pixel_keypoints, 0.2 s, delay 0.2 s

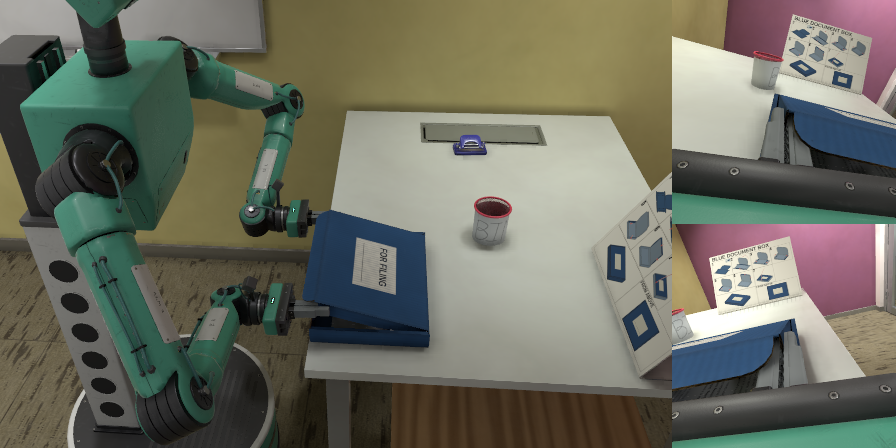R -25 179 1353, 99 0 -13, -9 63 -77, 2. L 2 -17 1619, 100 -2 -8, -6 53 -85, 2. Base. Camera 1030, -2 -81 -59

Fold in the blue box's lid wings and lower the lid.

R432634509488622511486641503 L453500506499501501500490508 B500500500
